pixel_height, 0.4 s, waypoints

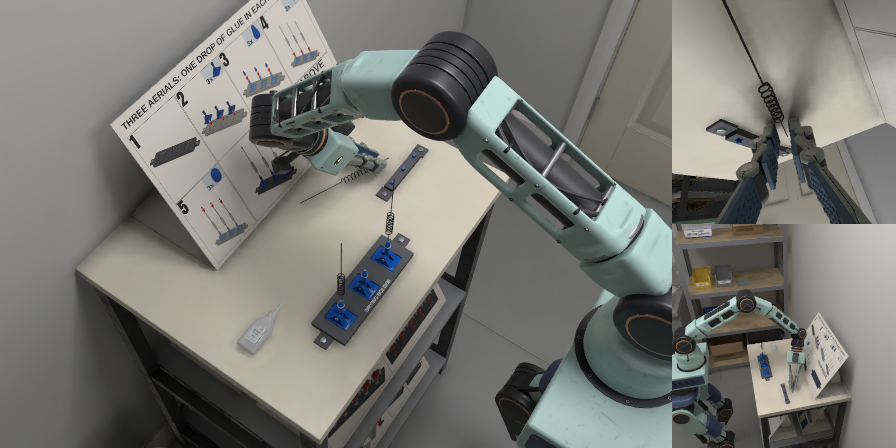R 60 1059 836, 55 76 34, -53 0 85, 14. Base. Camera 1084, 0 83 55, 100 0 0

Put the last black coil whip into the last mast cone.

R371159026500499500486 B500500500
